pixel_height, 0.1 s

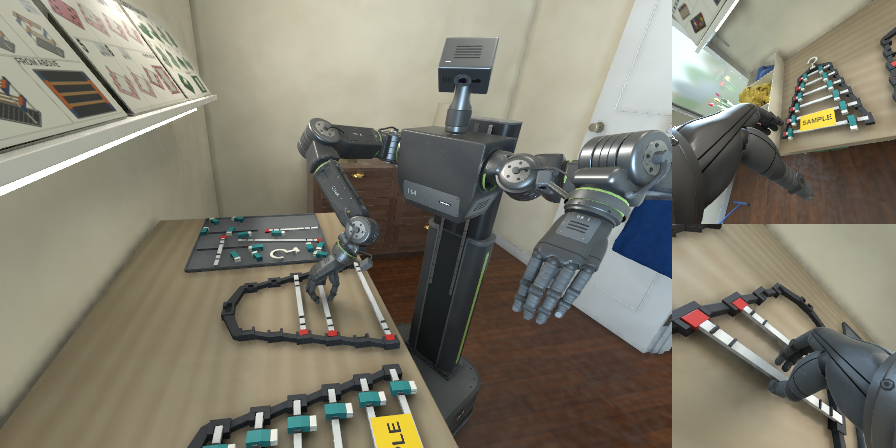R -14 498 623, 3 100 -2, -99 2 -14, 21, tips 13 22 105, 20 56 106, 5 55 106, -8 34 54, -18 33 49. L 288 254 341, 0 100 0, 79 0 62, 81, tips 13 10 103, 18 -89 104, 3 -90 105, -11 -90 102, -24 -88 86. Base. Camera 523, 2 42 91, 100 -4 0

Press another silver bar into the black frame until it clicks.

R323296025500500500499t500500500i500501500m500500499r500500501l500500501 B500500500
